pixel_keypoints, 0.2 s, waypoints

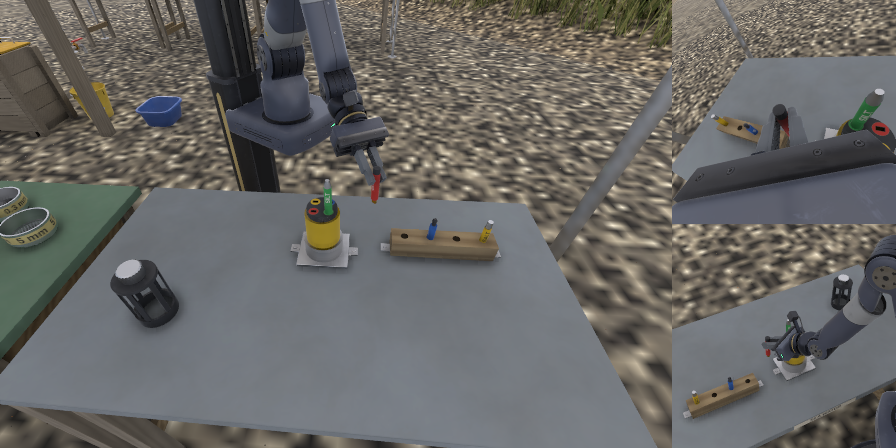R 81 -96 650, 35 92 -21, -92 28 -28, 15. Base. Camera 582, -1 -73 -69

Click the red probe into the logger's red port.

R500351490531421496523425498 B500500500
